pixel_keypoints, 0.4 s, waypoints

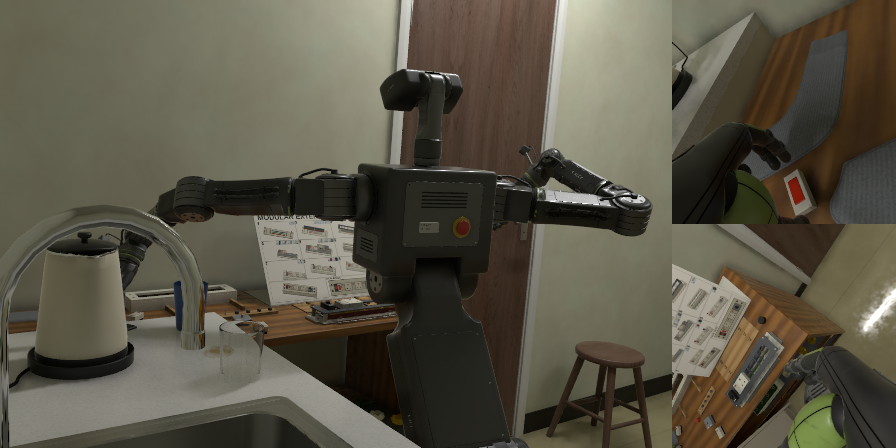R 420 -51 1870, -94 27 -21, 5 72 69, 96, tips 15 -12 123, 21 106 124, 4 106 125, -13 107 122, -28 104 102. L -569 229 1644, -7 99 14, 32 -11 94, 56, tips 15 -11 124, 23 -83 125, 6 -83 125, -10 -40 66, -21 -39 60. Base. Camera 534, 6 -99 -14

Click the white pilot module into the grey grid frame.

R683455500t500500500i500500500m500500500r500500500l500500500 L274577501283641504262653499t500500500i500500500m500500500r500500499l500500500 B500500500
